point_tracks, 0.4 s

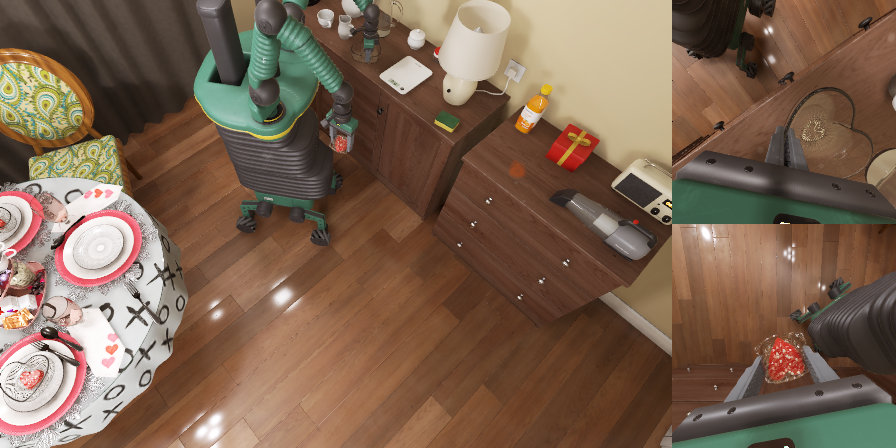R 22 -308 1549, 0 46 89, -82 -51 26, 62. L 156 -816 1993, 1 38 93, 9 -92 37, 4. Base. Camera 1436, 0 -46 -89
0: (341.1, 121.0, 1.442)
1: (349.6, 147.4, 1.538)
2: (331.8, 137.6, 1.560)
10: (368.5, 38.0, 1.882)
11: (366.9, 55.5, 1.997)
12: (366.6, 59.3, 1.988)
base: (0.000, 0.000, 0.000)

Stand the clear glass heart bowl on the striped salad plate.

0: (341.1, 121.0, 1.442)
1: (349.6, 147.3, 1.538)
2: (331.9, 137.6, 1.560)
10: (368.9, 31.2, 1.850)
11: (367.3, 49.8, 1.965)
12: (367.0, 52.9, 1.958)
